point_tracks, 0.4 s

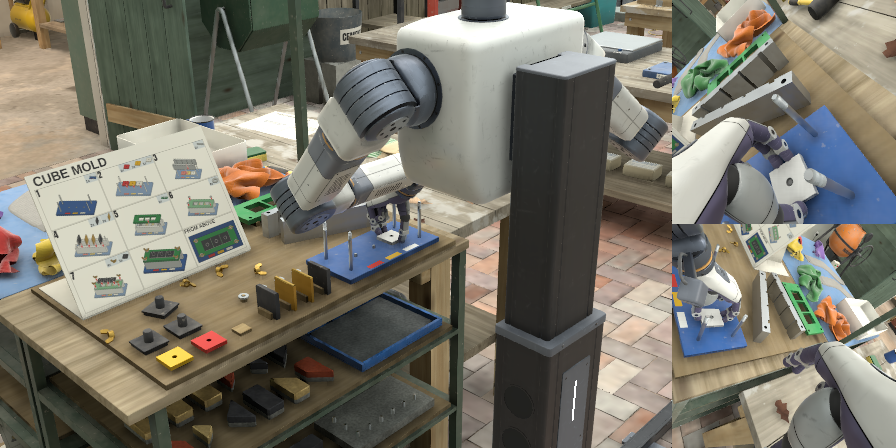R 302 -192 1996, 4 91 41, -99 0 11, 96, tips 15 -11 123, 23 106 124, 6 106 125, -10 40 66, -21 39 59. L 124 20 1936, 4 91 40, 69 27 -67, 44, tips 15 -16 125, 24 -75 125, 6 -75 125, -10 -43 56, -22 -42 51. Base. Camera 861, -4 -91 -41
0: (466.4, 89.6, 1.946)
1: (490.7, 140.0, 1.989)
2: (440.1, 140.3, 2.002)
3: (0.015, -0.011, 0.123)
4: (0.023, 0.106, 0.124)
5: (0.006, 0.106, 0.125)
6: (-0.010, 0.040, 0.066)
7: (-0.021, 0.039, 0.059)
10: (389.2, 182.3, 1.887)
11: (400.7, 236.0, 1.914)
12: (379.8, 228.3, 1.957)
13: (0.015, -0.016, 0.125)
14: (0.024, -0.075, 0.125)
15: (0.006, -0.075, 0.125)
16: (-0.010, -0.043, 0.056)
17: (-0.022, -0.042, 0.051)
base: (0.000, 0.000, 0.000)

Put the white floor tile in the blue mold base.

3: (0.015, -0.012, 0.123)
5: (0.006, 0.105, 0.125)
10: (389.2, 182.3, 1.887)
11: (401.5, 236.3, 1.912)
12: (379.1, 227.9, 1.959)
13: (0.015, -0.013, 0.125)
14: (0.024, -0.079, 0.126)
15: (0.007, -0.079, 0.125)
17: (-0.021, -0.042, 0.051)
